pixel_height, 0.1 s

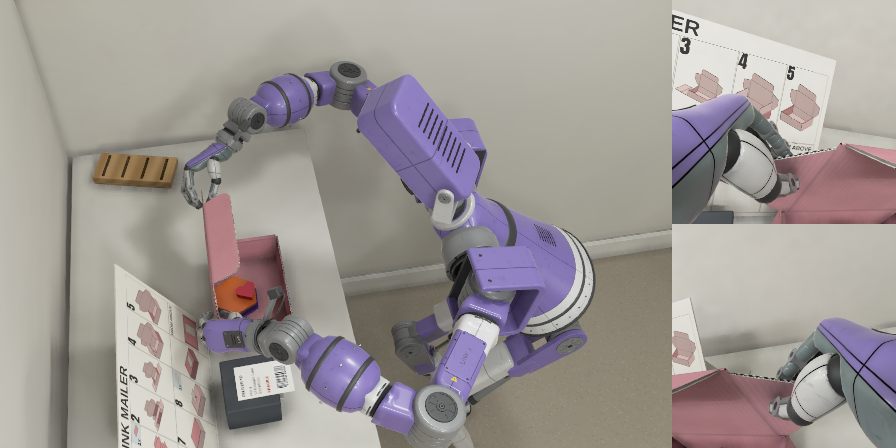R -284 1377 1230, 4 62 -78, -100 -1 -6, 7, tips 15 35 125, 21 55 125, 4 59 125, -12 58 122. L -224 1377 926, -26 62 74, 95 1 32, 9, tips 16 -35 124, 21 -60 125, 4 -57 125, -13 -56 122. Base. Camera 1559, 1 76 65, 100 -1 0

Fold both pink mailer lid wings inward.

R206202183500518500493t500505500i500496500m500495500r500495500 L220315182500482499493t499496500i500504500m500505500r500499499 B500500500
